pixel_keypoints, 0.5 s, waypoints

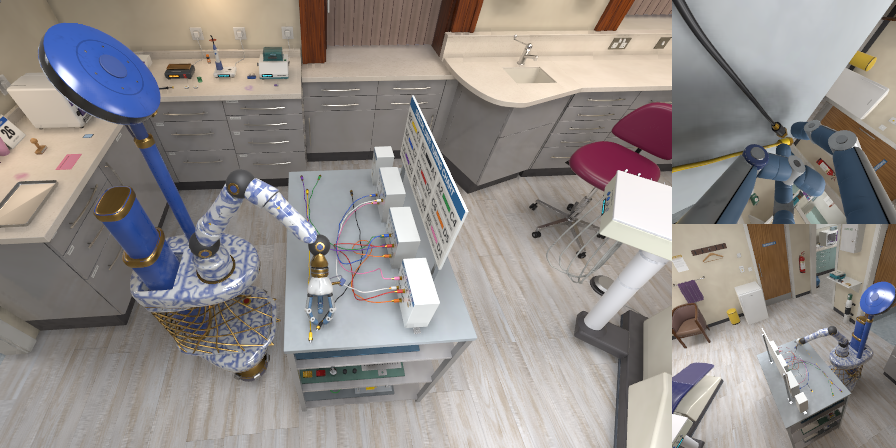R -52 322 1099, 1 100 7, 4 7 -100, 27, tips 0 29 103, 15 8 146, -16 8 147. Base. Camera 1968, 2 -66 -75

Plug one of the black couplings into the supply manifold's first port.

R488533481499579494507582489t500500500i500500500m500499500 B500500500
